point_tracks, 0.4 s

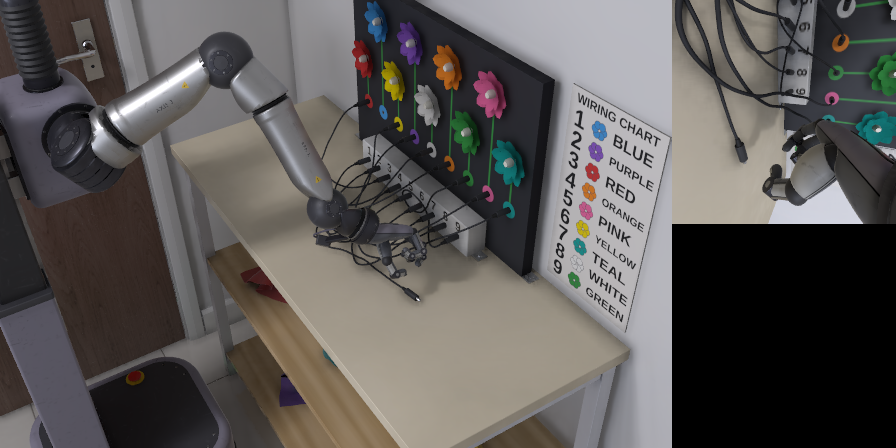R 137 85 1430, 47 88 10, 77 -46 44, 13, tips 14 22 90, 14 57 92, 6 36 62, -8 34 55. Base. Camera 1013, -6 -79 -62
0: (381.1, 211.4, 1.419)
1: (405.9, 275.4, 1.423)
2: (419.3, 266.5, 1.437)
3: (0.014, 0.022, 0.090)
4: (0.014, 0.057, 0.092)
5: (0.006, 0.036, 0.062)
6: (-0.008, 0.034, 0.055)
base: (0.000, 0.000, 0.000)

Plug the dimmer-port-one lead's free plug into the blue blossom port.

0: (380.6, 219.5, 1.430)
1: (405.4, 283.0, 1.434)
2: (418.7, 273.9, 1.449)
3: (0.014, 0.021, 0.090)
